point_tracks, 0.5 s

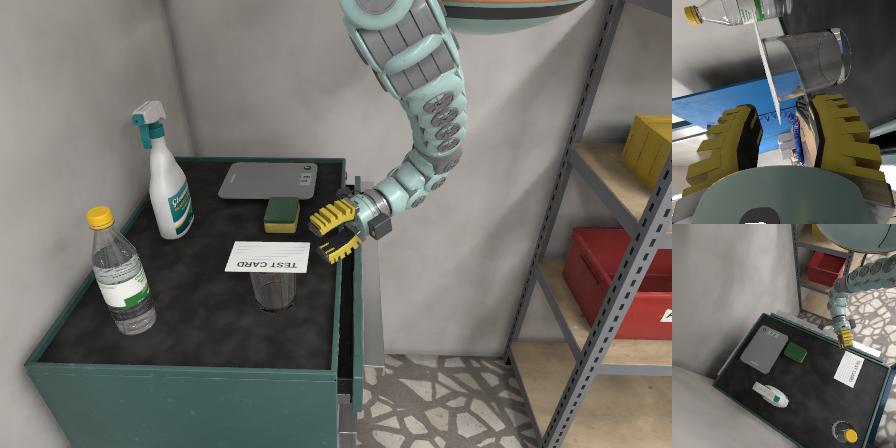R -22 27 780, -80 50 -32, 19 73 66, 41. Camera 1522, -1 -82 -57
0: (377.0, 204.1, 0.818)
1: (318.2, 225.8, 0.759)
2: (325.7, 251.4, 0.800)

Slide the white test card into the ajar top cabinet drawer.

0: (359.4, 206.3, 0.812)
1: (299.1, 229.0, 0.753)
2: (307.5, 254.1, 0.793)
